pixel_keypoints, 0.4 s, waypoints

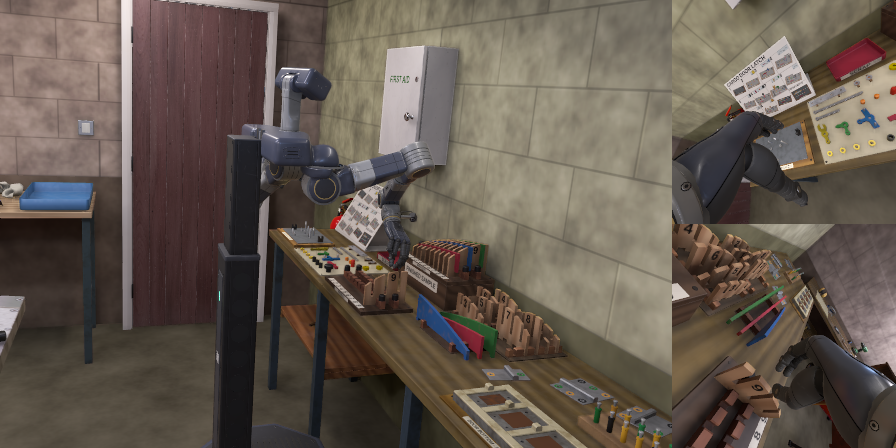R 196 133 2035, -25 97 1, 46 13 -88, 17, tips 15 31 124, 24 63 125, 7 63 125, -10 40 66, -21 39 59. L -182 -166 2643, -8 97 21, -83 5 -55, 96, tips 15 12 123, 21 -106 124, 4 -106 125, -13 -107 122, -28 -104 102. Base. Camera 710, 7 -97 -22

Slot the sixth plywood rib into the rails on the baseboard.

R593509498582561492593563497t500500500i500500500m500500500r500500500l500500500 L459400500 B500500500
